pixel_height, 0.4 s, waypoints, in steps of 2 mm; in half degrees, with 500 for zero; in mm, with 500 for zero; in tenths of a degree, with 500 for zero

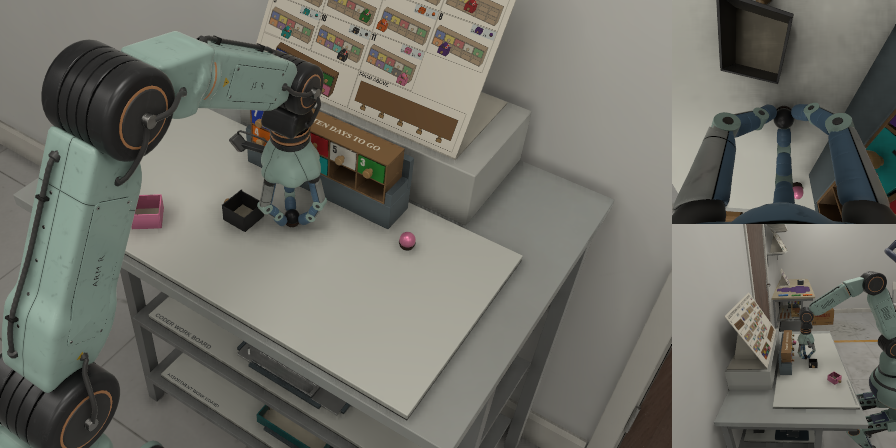R -45 897 942, 0 100 0, 80 -1 60, 22, tips 0 -19 147, 16 9 147, -17 10 147. Base. Camera 1732, 2 70 72, 100 -3 0

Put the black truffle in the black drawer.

R291212418500500500482t500506497i492495496m507495496 B500500500
